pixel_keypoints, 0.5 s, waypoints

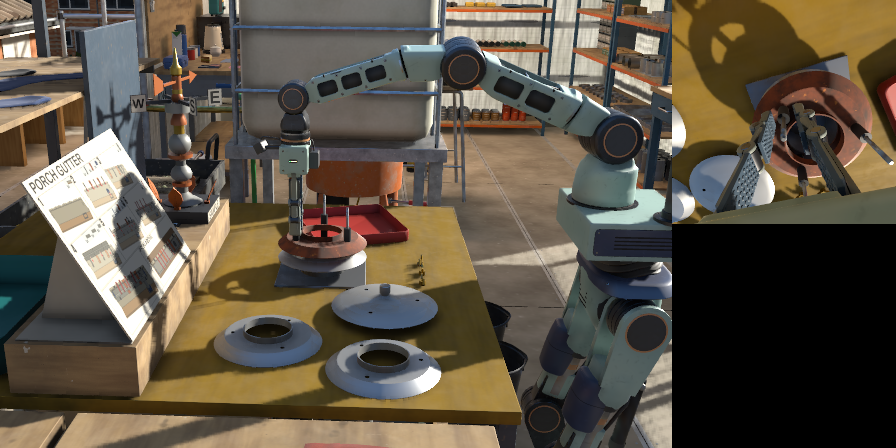R -89 -2 1736, -1 95 31, 5 -31 95, 29. Base. Camera 1548, 1 -95 -31

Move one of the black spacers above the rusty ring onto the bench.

R459422501458503507459497495
